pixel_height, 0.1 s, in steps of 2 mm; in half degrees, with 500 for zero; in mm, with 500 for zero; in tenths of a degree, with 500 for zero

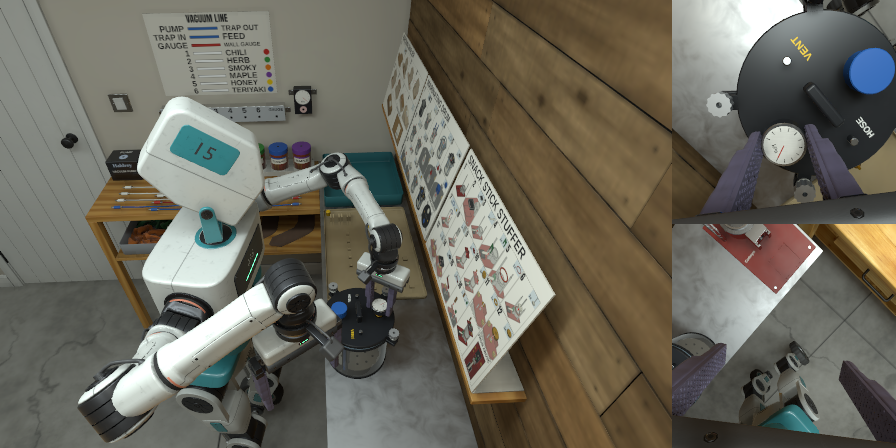R -67 702 378, 0 100 0, -81 0 -58, 128. L 114 923 711, 0 100 0, -87 0 50, 48. Base. Camera 1997, 0 66 75, 100 1 0

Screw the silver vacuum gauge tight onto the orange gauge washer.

R301378647 L378305537500500500495 B500500500
